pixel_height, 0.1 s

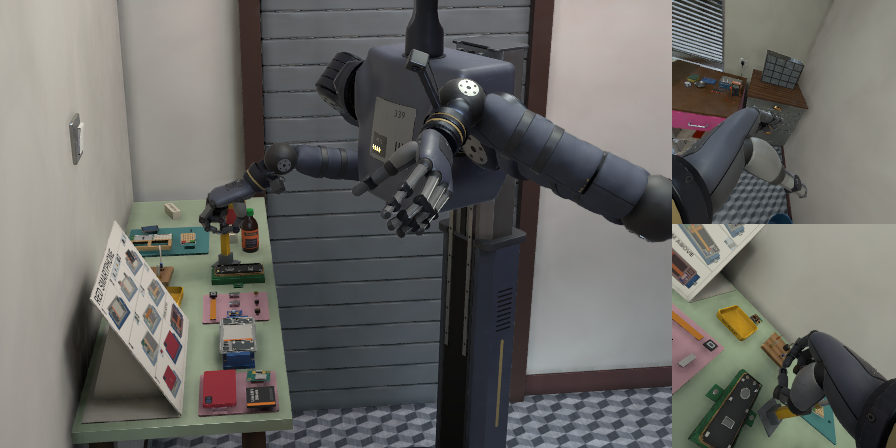R -267 763 1972, -24 97 5, -94 -22 -25, 3, tips 18 33 106, 18 59 108, 6 43 69, -10 41 61, -21 40 55. L 50 406 1167, -79 55 -27, -32 2 95, 96, tips 15 12 123, 21 -106 124, 4 -106 125, -13 -107 122, -28 -104 102. Base. Camera 872, 0 35 94, 100 0 0

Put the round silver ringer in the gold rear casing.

R226251068497498486497t500501499i500498499m500500501r500500500l500500500 L374201465
